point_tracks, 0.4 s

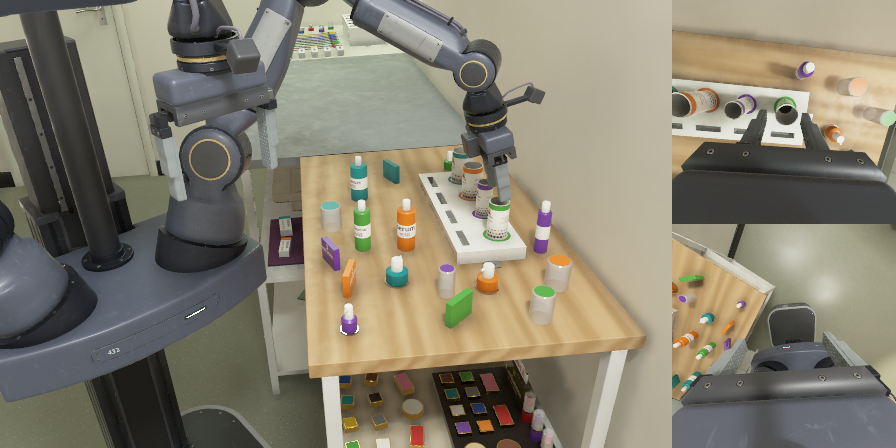R -127 -60 655, 5 88 48, -76 34 -55, 110. L 289 -66 1012, 29 83 47, 8 47 -88, 48. Base. Camera 564, -5 -88 -48
0: (208.2, 65.8, 0.597)
1: (271.4, 155.4, 0.690)
2: (172.6, 188.6, 0.619)
10: (486.9, 124.1, 0.955)
11: (504.4, 194.1, 0.982)
12: (491.5, 178.1, 1.042)
base: (0.000, 0.000, 0.000)

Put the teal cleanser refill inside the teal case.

0: (208.2, 65.7, 0.597)
1: (271.5, 155.3, 0.690)
2: (172.7, 188.6, 0.619)
10: (437.2, 110.6, 1.009)
11: (449.8, 175.5, 1.048)
12: (440.0, 166.0, 1.089)
